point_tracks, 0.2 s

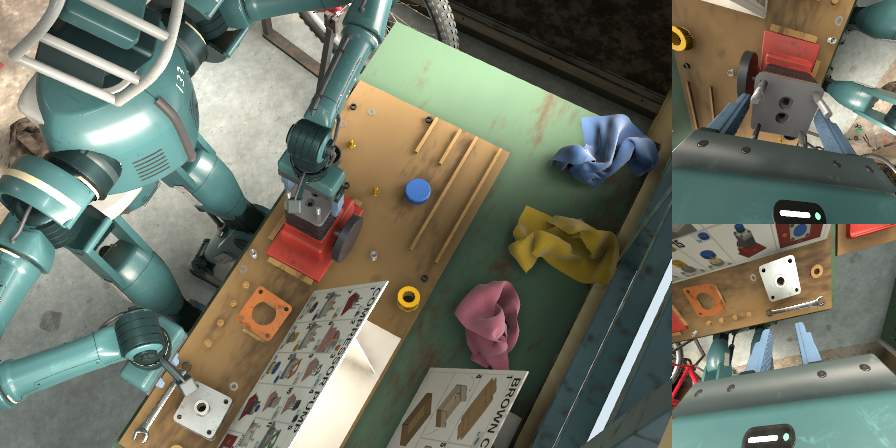R -285 243 1513, 0 40 92, -50 79 -34, 32. L -43 -50 1674, 0 41 91, -86 -46 21, 90. Base. Camera 1696, -1 -40 -91
0: (150.2, 349.9, 1.402)
1: (172.6, 356.0, 1.522)
2: (154.8, 382.7, 1.504)
10: (310.0, 165.5, 1.565)
11: (286.4, 182.2, 1.686)
12: (337.7, 209.4, 1.663)
base: (0.000, 0.000, 0.000)

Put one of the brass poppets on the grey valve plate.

0: (149.9, 349.9, 1.402)
1: (172.3, 356.0, 1.521)
2: (154.5, 382.8, 1.503)
10: (309.8, 160.6, 1.548)
11: (285.9, 177.9, 1.669)
12: (337.6, 205.3, 1.647)
